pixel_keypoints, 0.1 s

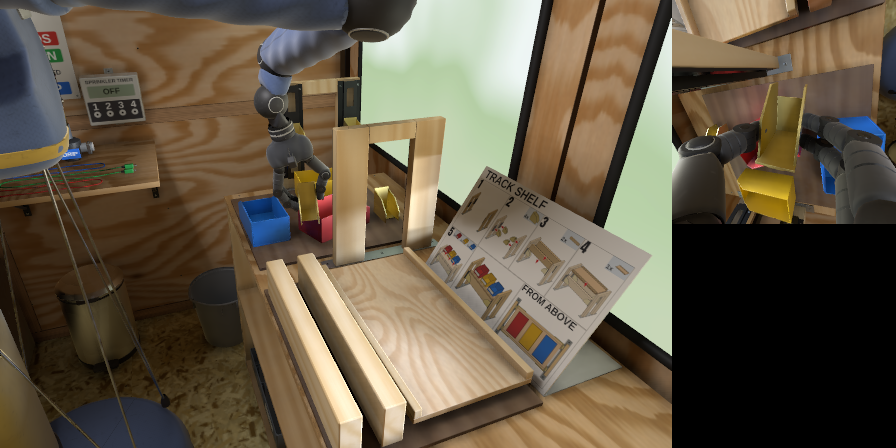R -76 -69 1180, 26 78 57, -96 29 4, 42, tips 0 -34 176, 15 31 178, -15 31 178. Base. Camera 661, 0 -88 -48

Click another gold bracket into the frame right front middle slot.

R455393509479453496462459505t500532489i500473491m500472490 B500500500
